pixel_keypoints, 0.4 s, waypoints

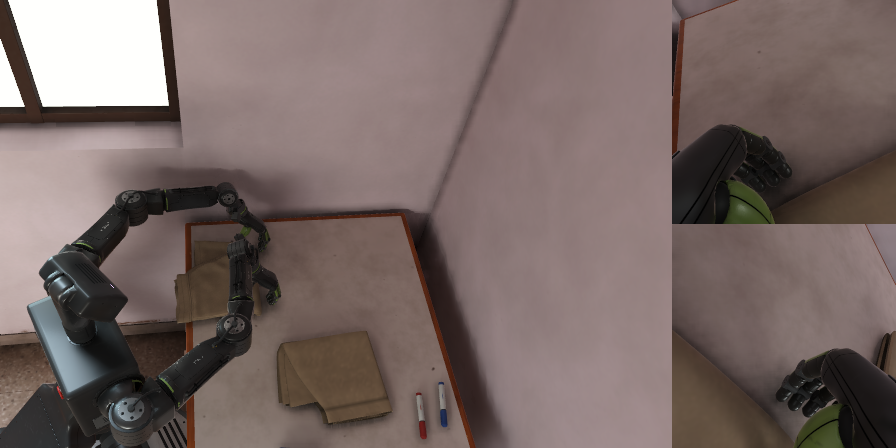R -246 234 1904, -28 80 54, 92 5 40, 45, tips 15 17 124, 21 77 125, 4 77 125, -13 78 122, -27 79 109. L -287 82 2017, -19 86 47, -94 -2 -34, 45, tips 15 -17 124, 21 -76 125, 4 -77 126, -12 -78 122, -28 -80 109. Base. Camera 1673, 13 -63 -77

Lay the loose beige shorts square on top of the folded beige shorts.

R430568504412610502434610504t500500500m500500500r500500500l500500500 L419494503405539502426539504t500500500i500500500m500500499r500500500l500500500 B500500500
